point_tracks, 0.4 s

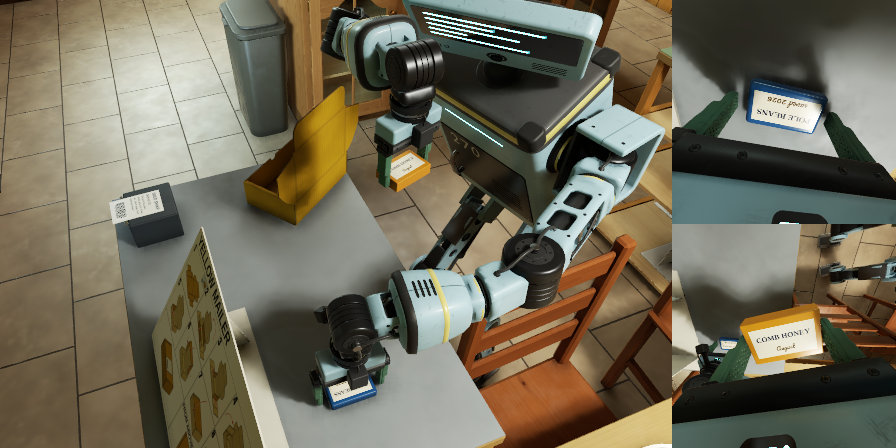R 123 -101 982, 1 68 73, 78 -46 42, 84. L 25 300 995, 1 69 72, 94 -25 23, 110. Base. Camera 946, -1 -69 -72
0: (408.4, 112.0, 0.894)
1: (381.3, 179.5, 0.960)
2: (422.8, 155.4, 1.004)
10: (349.5, 352.0, 0.909)
11: (381.1, 374.6, 1.011)
12: (315.2, 397.5, 0.980)
base: (0.000, 0.000, 0.000)

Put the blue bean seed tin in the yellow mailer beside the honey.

0: (408.4, 111.8, 0.894)
1: (381.9, 179.1, 0.960)
2: (422.4, 155.5, 1.003)
10: (349.4, 352.2, 0.909)
11: (375.1, 376.8, 1.008)
12: (321.5, 395.5, 0.983)
